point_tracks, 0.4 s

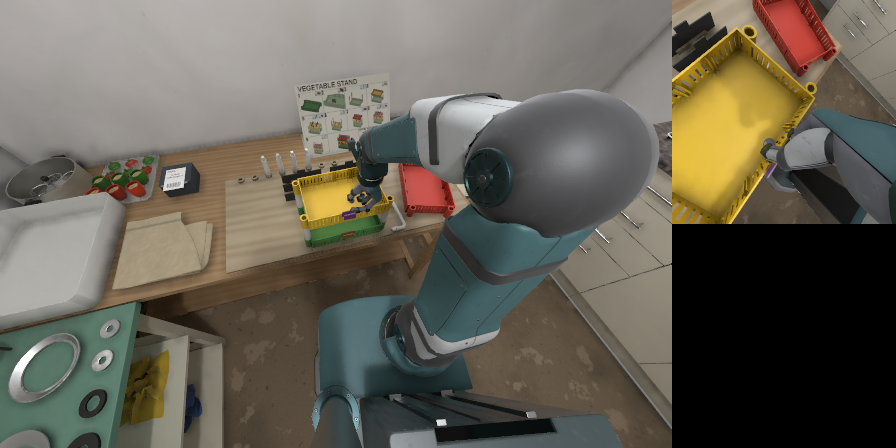R 49 -47 696, -59 53 61, 78 20 59, 0, tips 42 50 114, 21 42 64, 5 41 111. Base. Head -4 58. Camera 766, 0 -54 -84
0: (379.4, 181.9, 0.623)
1: (348.8, 206.7, 0.690)
2: (353.7, 208.2, 0.702)
3: (0.042, 0.050, 0.114)
4: (0.021, 0.042, 0.064)
5: (0.005, 0.041, 0.111)
base: (0.000, 0.000, 0.000)
head: (-0.064, 1.006)

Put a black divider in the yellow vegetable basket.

0: (372.0, 161.6, 0.606)
1: (341.5, 189.7, 0.672)
2: (346.7, 191.5, 0.684)
4: (0.021, 0.041, 0.064)
5: (0.005, 0.040, 0.111)
